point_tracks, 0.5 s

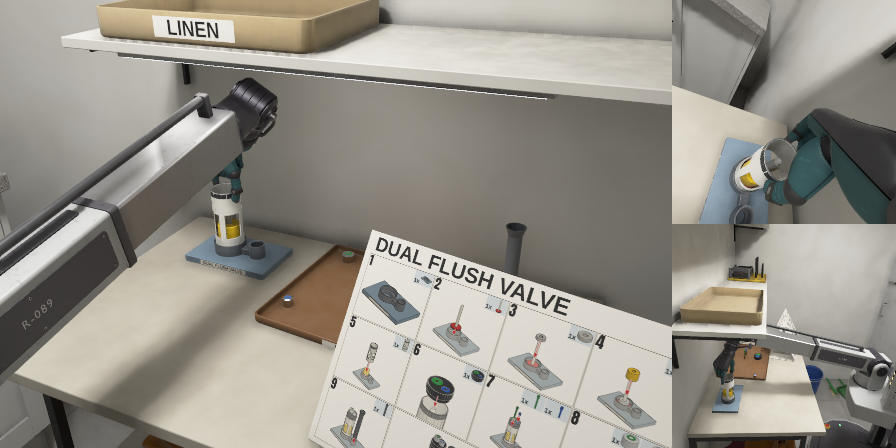R -223 -68 1294, 3 89 45, -64 -33 70, 30, tips 15 11 122, 15 79 123, 6 34 82, -8 30 75, -17 32 66. Base. Camera 661, -1 -90 -44
0: (217.8, 132.3, 1.240)
1: (230.7, 193.1, 1.276)
2: (217.8, 185.7, 1.311)
3: (0.015, 0.011, 0.122)
4: (0.015, 0.079, 0.123)
5: (0.006, 0.034, 0.082)
6: (-0.008, 0.030, 0.075)
7: (-0.017, 0.032, 0.066)
base: (0.000, 0.000, 0.000)

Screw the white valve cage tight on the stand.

0: (219.0, 132.4, 1.241)
1: (224.1, 192.9, 1.279)
2: (225.7, 186.1, 1.310)
3: (0.016, 0.024, 0.121)
4: (0.016, 0.064, 0.122)
5: (0.006, 0.032, 0.074)
6: (-0.008, 0.028, 0.067)
7: (-0.015, 0.030, 0.059)
